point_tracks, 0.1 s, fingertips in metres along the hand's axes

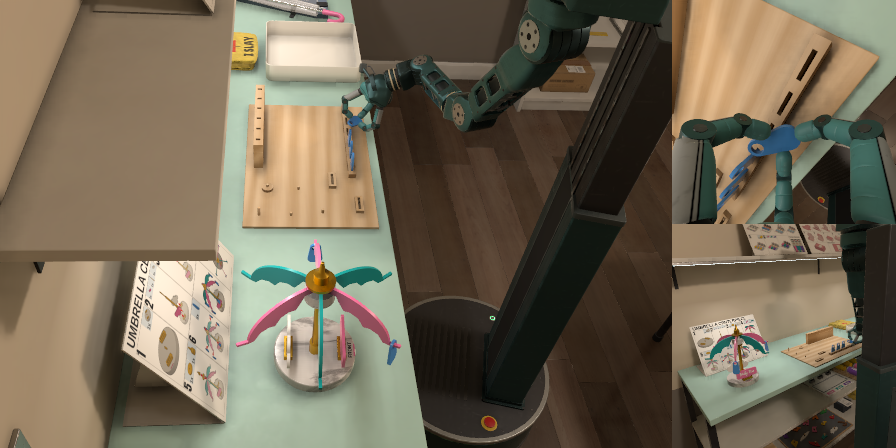R 57 -294 1865, -51 62 59, 86 34 38, 31, tips 0 -25 136, 19 11 136, -21 12 137. Base. Camera 1183, 7 -69 -72
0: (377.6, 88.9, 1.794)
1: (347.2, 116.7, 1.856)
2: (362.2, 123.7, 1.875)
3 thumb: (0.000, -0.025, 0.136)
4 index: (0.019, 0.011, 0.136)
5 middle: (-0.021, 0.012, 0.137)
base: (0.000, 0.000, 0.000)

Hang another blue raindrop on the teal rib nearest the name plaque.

0: (378.3, 84.0, 1.783)
1: (349.9, 113.2, 1.847)
2: (360.6, 118.2, 1.861)
3 thumb: (0.000, -0.022, 0.135)
4 index: (0.017, 0.009, 0.135)
5 middle: (-0.016, 0.009, 0.134)
